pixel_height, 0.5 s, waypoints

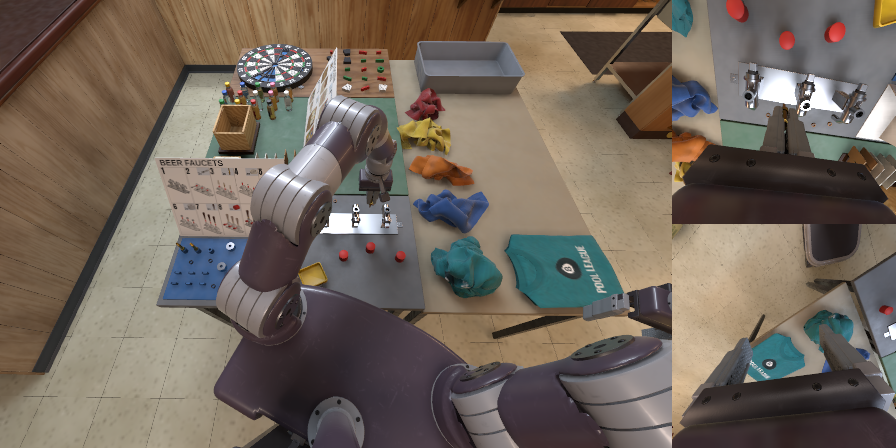R 552 561 96, 0 100 0, -91 0 42, 94. L 115 739 519, -1 100 1, -100 -1 2, 8. Base. Head 25 60. Camera 921, 0 87 50, 100 0 0

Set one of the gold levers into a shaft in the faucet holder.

R619323360 L375197181501500498498 B500500500
